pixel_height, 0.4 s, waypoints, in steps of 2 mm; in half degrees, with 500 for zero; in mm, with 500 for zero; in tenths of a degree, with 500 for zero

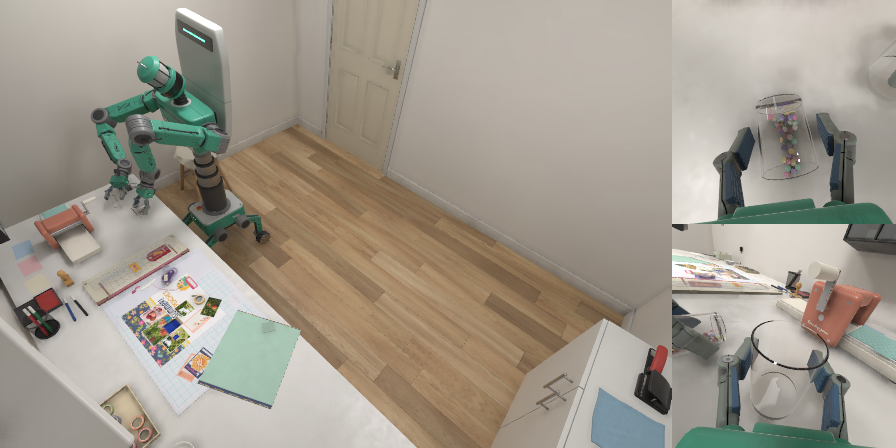R -1089 1296 1313, 9 17 -98, -100 0 -9, 64. L -951 1333 1271, -34 82 -46, -80 0 59, 75. Base. Camera 2104, 5 73 68, 100 -7 0

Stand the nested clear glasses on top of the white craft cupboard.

R113197404500500500487 L139208386500500500468 B500500500
